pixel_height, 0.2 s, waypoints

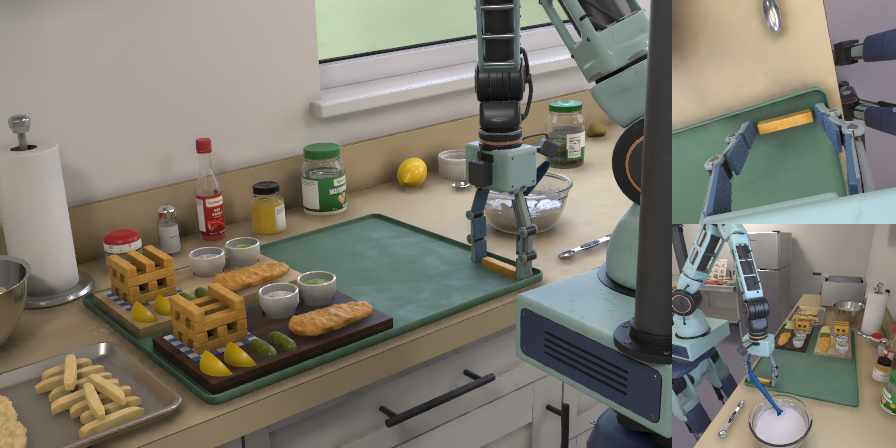R 226 516 1326, 0 100 0, 55 -1 -83, 88. Base. Camera 541, -2 32 95, 100 6 0

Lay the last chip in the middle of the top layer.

R500258026500500500486
